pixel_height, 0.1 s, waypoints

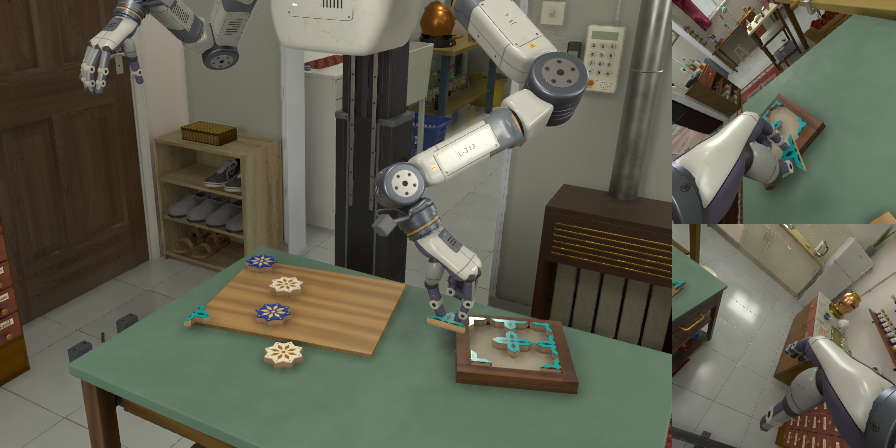R -468 303 1499, 0 100 0, -54 0 -84, 96, tips 15 -12 123, 21 106 124, 4 106 125, -13 107 122, -28 104 102. L 188 560 966, 0 100 0, -89 0 45, 5, tips 15 -33 124, 15 -61 125, 7 -45 63, -10 -43 55, -22 -42 51. Base. Camera 631, 0 39 92, 100 -1 0

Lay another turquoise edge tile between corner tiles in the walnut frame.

R118082329 L490328066500475500495t502485495i502514495m500500500r500501500l500500501 B500500499
